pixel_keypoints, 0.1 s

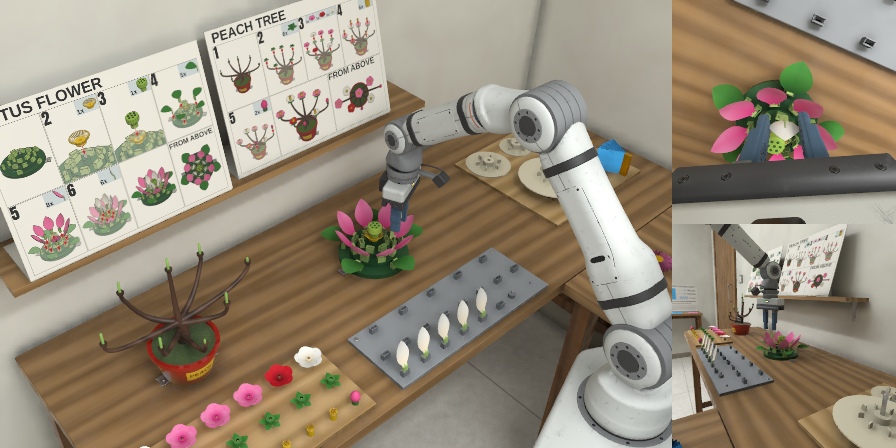R 137 -6 1691, -1 77 63, -40 58 -71, 31. Camera 1188, 1 -78 -63

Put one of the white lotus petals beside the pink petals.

R556438514558494511547510517
